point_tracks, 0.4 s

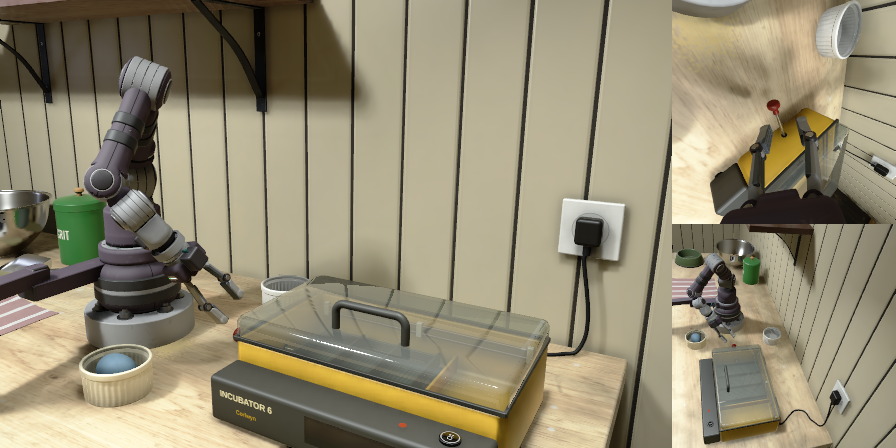R -158 111 836, 51 68 53, 40 -73 55, 32. Camera 405, 0 -97 -24
0: (168.2, 245.7, 0.773)
1: (214.7, 316.2, 0.822)
2: (233.0, 287.0, 0.851)

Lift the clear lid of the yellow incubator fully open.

0: (191.7, 191.8, 0.764)
1: (241.7, 272.1, 0.759)
2: (263.0, 250.9, 0.798)
